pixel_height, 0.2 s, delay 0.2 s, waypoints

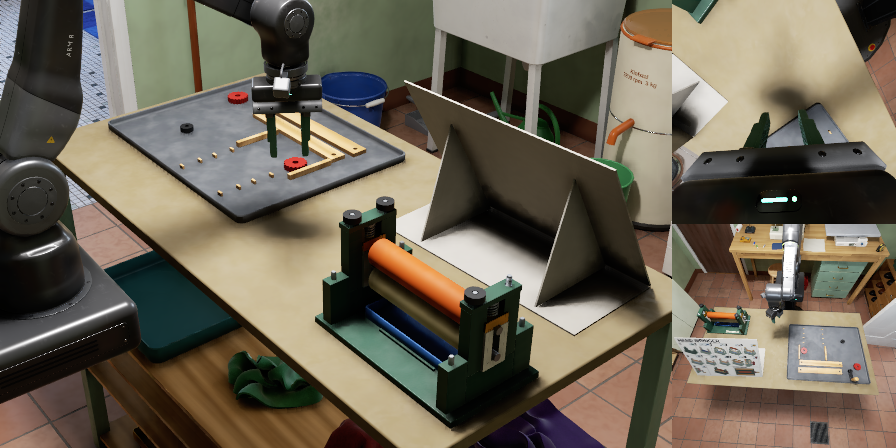R -85 721 1446, 0 100 -1, -100 0 -6, 41. Base. Camera 890, -1 51 86, 100 1 0

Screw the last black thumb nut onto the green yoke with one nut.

R262135148500465501500 B500500500
